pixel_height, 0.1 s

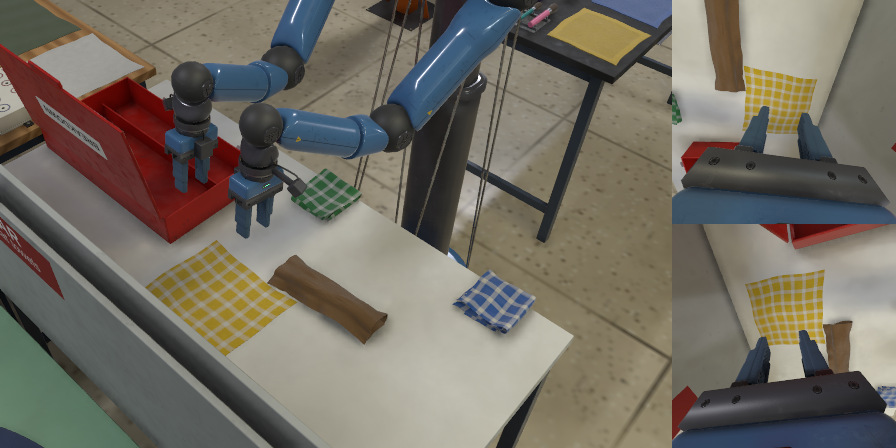R -269 987 1064, -11 99 -12, 66 16 73, 42. L -133 986 940, -11 99 -12, -67 -16 -73, 42. Base. Camera 1305, 2 72 69, 100 -3 0

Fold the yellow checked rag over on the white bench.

R180182325504500496500 L242228326504500497500 B500500500
